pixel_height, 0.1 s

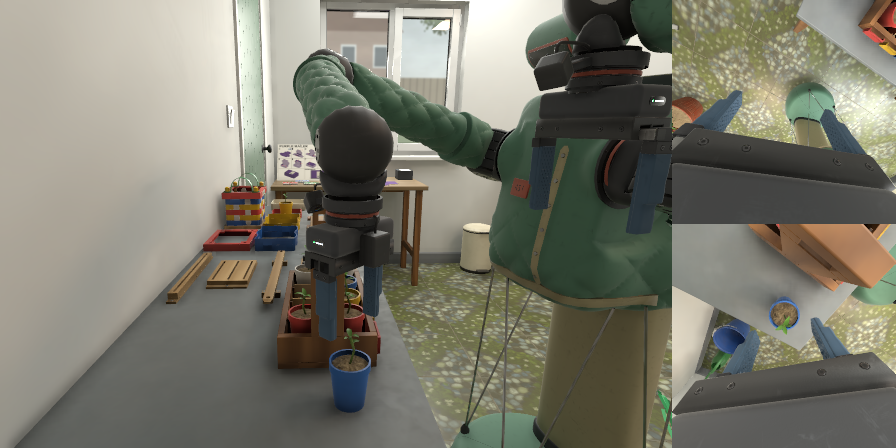R 20 228 456, 0 100 0, 67 0 74, 72. L 264 82 418, 0 100 0, -30 0 95, 110. Base. Camera 351, 0 23 97, 100 -1 0

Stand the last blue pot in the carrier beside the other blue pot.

R349336094 L582207270 B500500500
